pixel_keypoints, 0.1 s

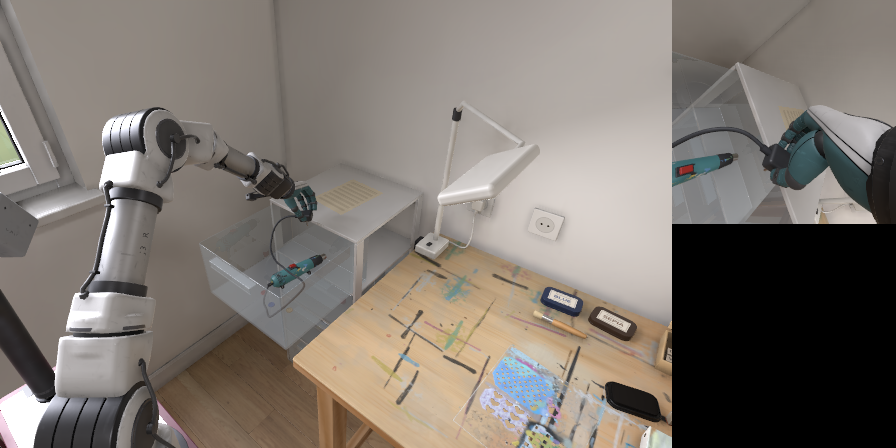R -95 -34 1199, 39 74 54, 15 -63 76, 31, tips 15 23 124, 22 68 126, 4 70 125, -13 64 122. Camera 902, 0 -83 -56

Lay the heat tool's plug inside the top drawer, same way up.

R436446514453497521454486512t502520495i499487497m500494498r500500500
